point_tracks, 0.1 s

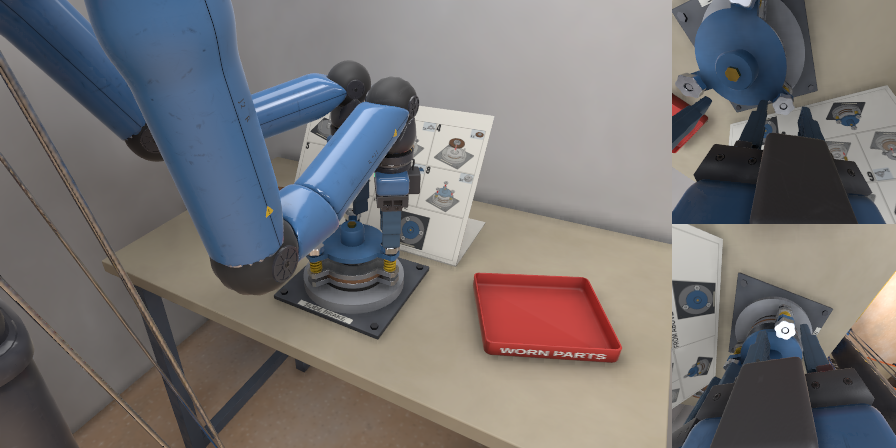R 92 13 827, 5 85 52, -2 52 -85, 45. L 32 -45 928, 5 85 52, -51 -43 75, 45. Base. Camera 586, -4 -85 -52
0: (389.8, 166.4, 0.765)
1: (387.5, 220.6, 0.855)
2: (390.3, 241.1, 0.800)
10: (349.5, 140.9, 0.865)
11: (342.6, 193.2, 0.952)
12: (360.8, 206.7, 0.904)
base: (0.000, 0.000, 0.000)

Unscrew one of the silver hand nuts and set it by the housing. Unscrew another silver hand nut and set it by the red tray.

0: (390.0, 167.4, 0.765)
1: (387.7, 221.5, 0.856)
2: (390.5, 242.1, 0.800)
10: (349.3, 141.8, 0.866)
11: (342.4, 194.0, 0.953)
12: (360.6, 207.5, 0.904)
